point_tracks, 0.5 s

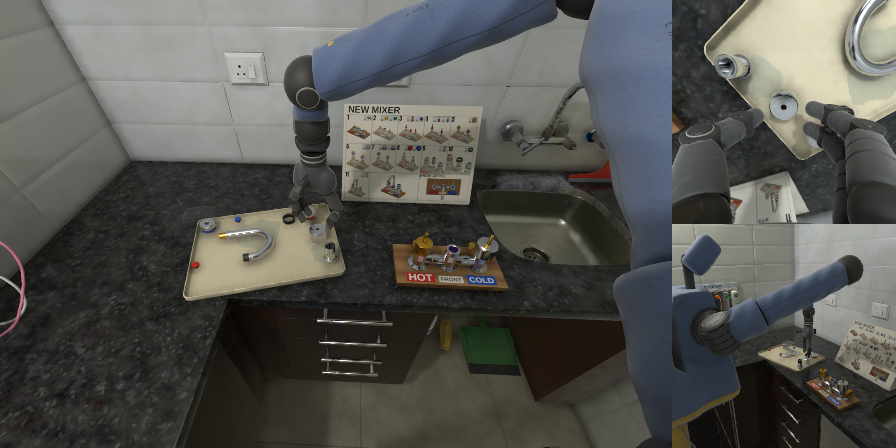R -52 -18 786, 0 72 69, -88 -33 34, 53, tips 0 -38 177, 15 37 178, -15 38 178. Base. Head -6 44. Camera 618, 0 -72 -70
0: (314.0, 180.5, 0.703)
1: (327.8, 221.0, 0.774)
2: (304.8, 212.2, 0.799)
3: (0.000, -0.038, 0.177)
4: (0.015, 0.037, 0.178)
5: (-0.015, 0.038, 0.178)
base: (0.000, 0.000, 0.000)
head: (-0.102, 0.766)

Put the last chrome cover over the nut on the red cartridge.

0: (314.4, 184.6, 0.711)
1: (328.0, 224.3, 0.782)
2: (305.1, 215.4, 0.807)
3: (0.000, -0.039, 0.177)
head: (-0.100, 0.766)
